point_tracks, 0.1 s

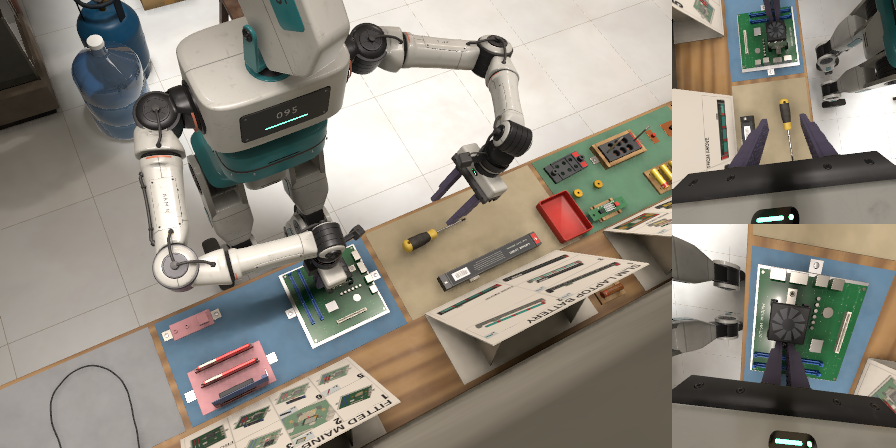R -40 139 1358, -10 41 90, 45 83 -33, 8. L 259 -37 1317, -38 53 76, -47 -82 33, 59. Base. Camera 1335, 9 -42 -90
0: (322.5, 262.7, 1.249)
1: (316.4, 274.9, 1.362)
2: (321.3, 284.6, 1.353)
10: (472.7, 177.8, 1.226)
11: (435.2, 194.1, 1.330)
12: (452.7, 220.9, 1.304)
base: (0.000, 0.000, 0.000)

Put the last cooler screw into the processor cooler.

0: (322.4, 263.0, 1.251)
1: (317.2, 276.8, 1.363)
2: (320.7, 283.8, 1.356)
10: (472.8, 178.0, 1.226)
11: (435.2, 194.3, 1.330)
12: (452.8, 221.1, 1.304)
